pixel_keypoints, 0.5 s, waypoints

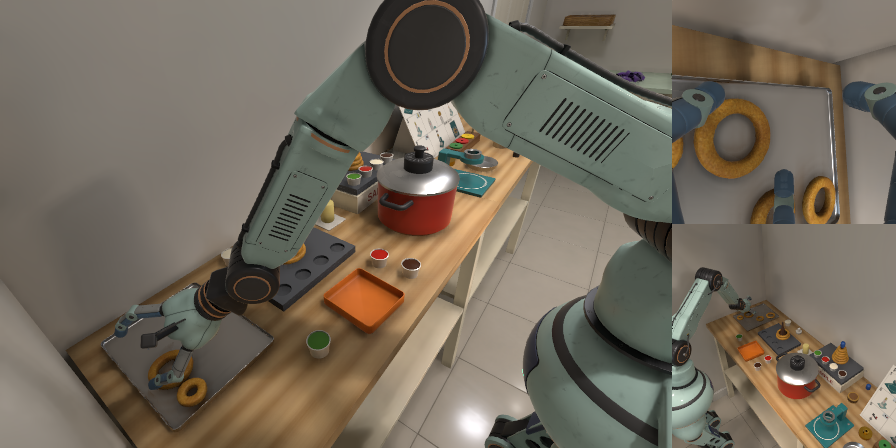R -305 207 576, -75 57 34, -34 -77 53, 97, tips 0 -56 147, 49 28 146, -49 28 147. Base. Camera 545, -5 -83 -55

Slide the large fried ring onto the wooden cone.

R365646520325750516320646519t500500500i500500500m499500500 B500500500
